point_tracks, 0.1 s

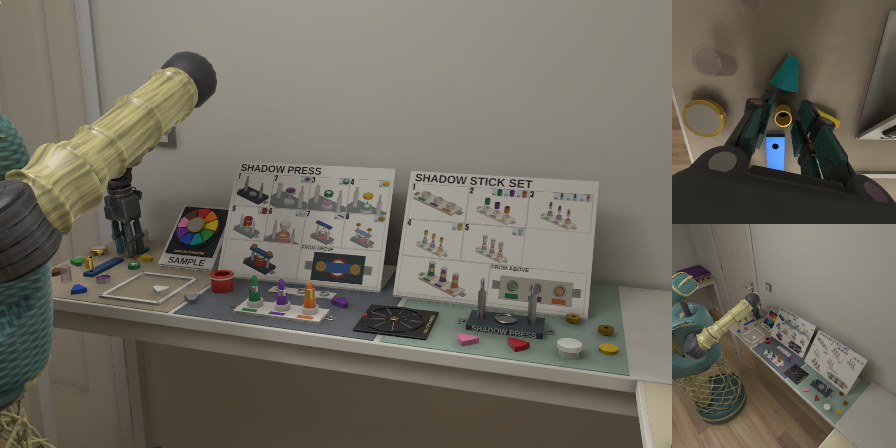R -561 61 1874, 6 93 36, 83 16 -54, 33. Base. Camera 584, -1 -96 -27
0: (121.4, 204.0, 1.830)
1: (122.5, 243.8, 1.888)
2: (135.5, 247.2, 1.859)
base: (0.000, 0.000, 0.000)

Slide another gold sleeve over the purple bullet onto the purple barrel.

0: (121.4, 204.0, 1.830)
1: (124.8, 244.4, 1.883)
2: (133.1, 246.6, 1.864)
